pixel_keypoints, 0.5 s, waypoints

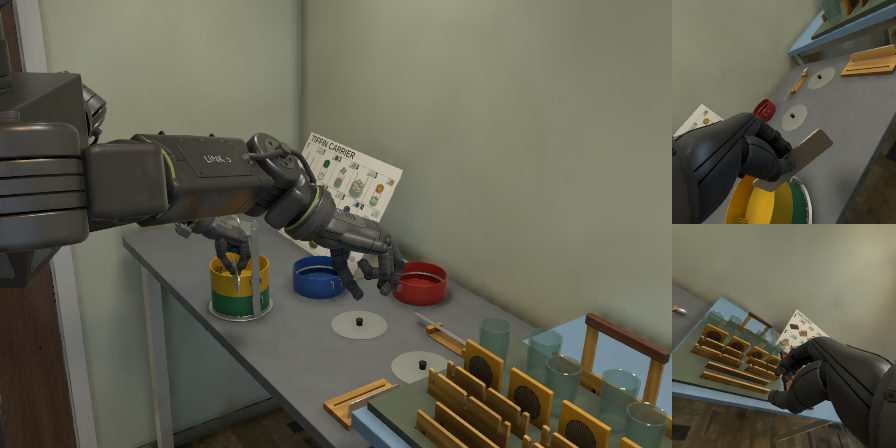R 41 76 869, 19 89 41, 96 -25 11, 19, tips 13 24 105, 20 55 106, 6 55 106, -8 33 56, -18 33 50. L -207 94 1498, 7 91 40, -97 16 -19, 0, tips 13 -34 104, 19 -44 106, 6 -44 105, -9 -35 47, -18 -35 43. Base. Camera 820, 2 -93 -38

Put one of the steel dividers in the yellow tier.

R516457500521598500547586499t500500500i500500500r500500500l500500500 L364472546367549544375545548t503479490i498510495m498510494r501501501l500500500 B500500500
